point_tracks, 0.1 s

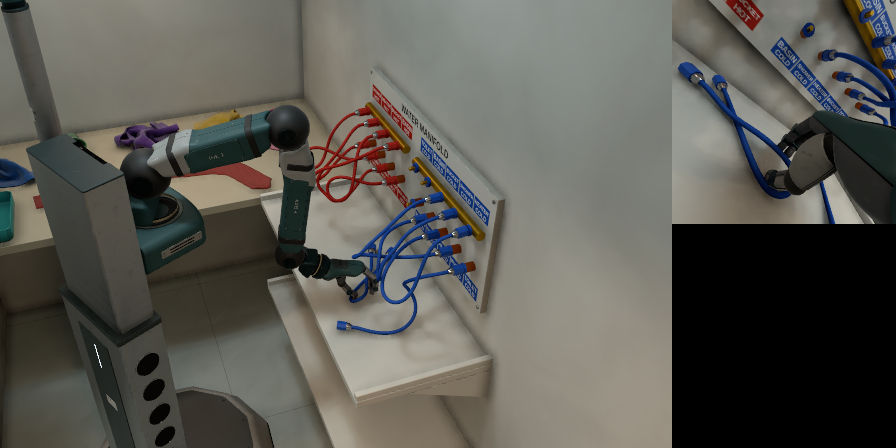R 69 177 1851, 40 72 56, 92 -35 -20, 32, tips 16 25 124, 21 71 126, 4 72 125. Base. Camera 2046, 0 -81 -59
0: (343.4, 258.3, 1.784)
1: (352.2, 293.1, 1.856)
2: (370.3, 286.6, 1.846)
3: (0.016, 0.025, 0.124)
4: (0.021, 0.071, 0.126)
5: (0.004, 0.072, 0.125)
base: (0.000, 0.000, 0.000)

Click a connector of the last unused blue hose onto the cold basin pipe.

0: (331.3, 259.9, 1.780)
1: (339.6, 295.0, 1.853)
2: (359.5, 287.9, 1.842)
3: (0.014, 0.019, 0.125)
